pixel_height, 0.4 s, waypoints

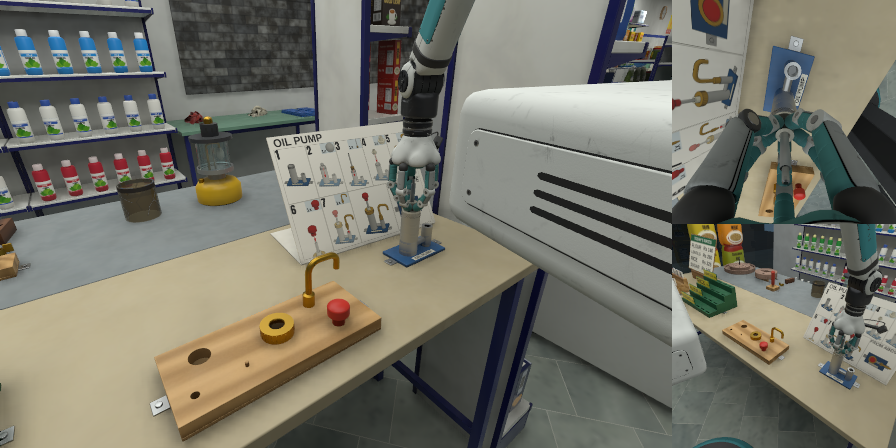R 165 286 726, 0 100 -1, -9 -1 -100, 16, tips 0 -14 146, 15 -5 146, 9 14 146, -9 14 146, -14 -4 146. Camera 420, -1 42 91, 100 1 0

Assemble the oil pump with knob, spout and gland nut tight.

R411202134500500500502t500499500i501500500m500501500r500501500l499500500
